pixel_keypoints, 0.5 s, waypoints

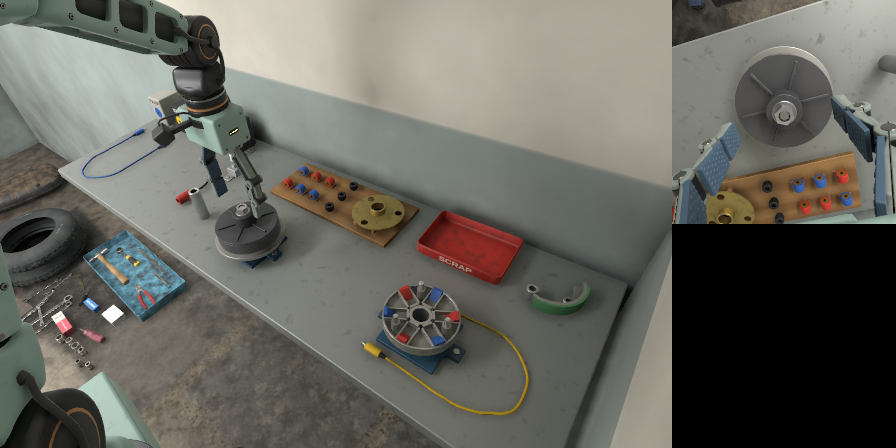R -179 -49 767, 10 73 68, -77 -37 51, 99. Camera 588, -10 -73 -68

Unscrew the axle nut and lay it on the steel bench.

R385383510413473531394457488
